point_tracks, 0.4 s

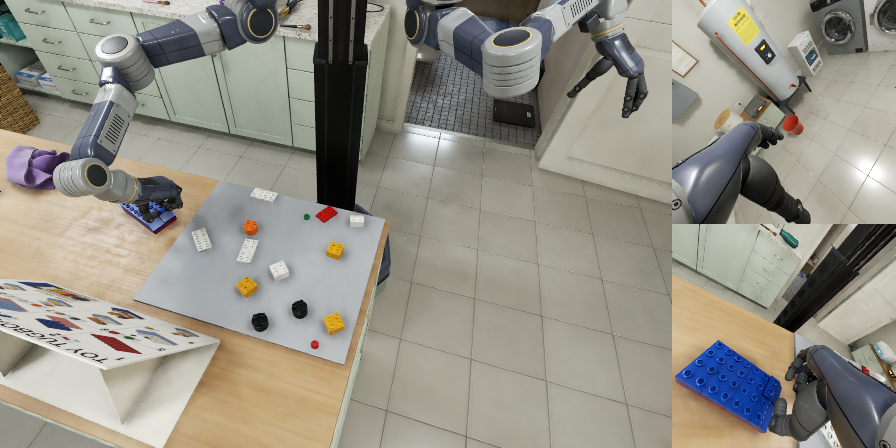R -410 -29 890, -3 64 77, 57 -62 54, 15, tips 17 26 106, 17 68 107, 6 43 74, -10 40 66, -21 39 59. L 594 -275 830, -2 65 76, -76 -50 41, 96, tips 15 12 123, 21 -106 124, 4 -106 125, -13 -107 122, -28 -104 102. Base. Camera 702, 2 -65 -76
0: (147.3, 174.4, 0.798)
1: (159.3, 215.5, 0.881)
2: (171.1, 206.8, 0.900)
3: (0.017, 0.026, 0.106)
4: (0.017, 0.068, 0.107)
5: (0.006, 0.043, 0.074)
6: (-0.010, 0.040, 0.066)
7: (-0.021, 0.039, 0.059)
10: (632.1, 47.1, 0.739)
11: (572.1, 91.9, 0.854)
12: (626.6, 110.7, 0.806)
13: (0.015, 0.012, 0.123)
14: (0.021, -0.106, 0.124)
15: (0.004, -0.106, 0.125)
16: (-0.013, -0.107, 0.122)
17: (-0.028, -0.104, 0.102)
base: (0.000, 0.000, 0.000)

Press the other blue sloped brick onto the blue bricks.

0: (145.3, 174.1, 0.800)
1: (159.1, 214.1, 0.885)
2: (168.7, 207.1, 0.900)
3: (0.017, 0.030, 0.106)
4: (0.018, 0.061, 0.108)
10: (632.2, 47.1, 0.739)
11: (572.2, 92.0, 0.854)
12: (626.6, 110.8, 0.806)
